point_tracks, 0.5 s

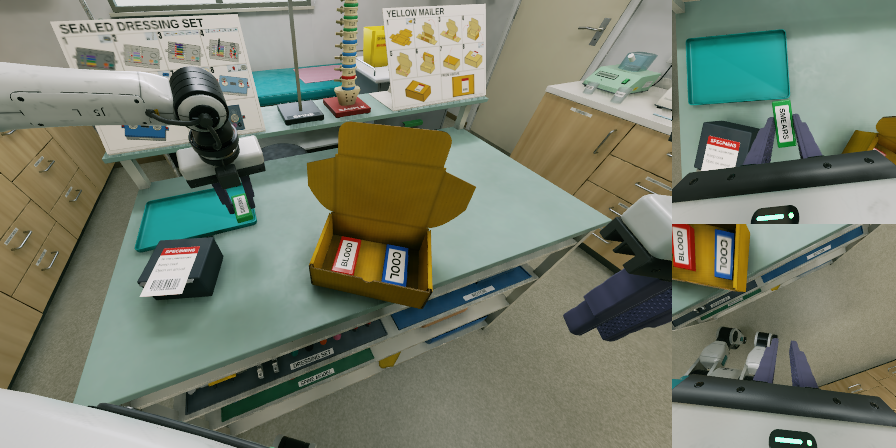R 298 115 285, 0 70 72, 98 15 -15, 22. L -213 -44 552, -13 46 88, 91 -30 29, 33. Base. Camera 497, 0 -70 -72
0: (704.3, 262.6, 0.199)
1: (572.9, 319.2, 0.288)
2: (613.6, 326.7, 0.282)
10: (226.0, 168.3, 0.446)
11: (251.9, 200.1, 0.560)
12: (227.5, 206.6, 0.544)
base: (0.000, 0.000, 0.000)

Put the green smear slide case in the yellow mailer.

0: (703.5, 262.6, 0.199)
1: (572.4, 319.1, 0.288)
2: (613.0, 326.7, 0.282)
10: (269.5, 176.8, 0.426)
11: (293.2, 210.0, 0.535)
12: (269.7, 211.0, 0.533)
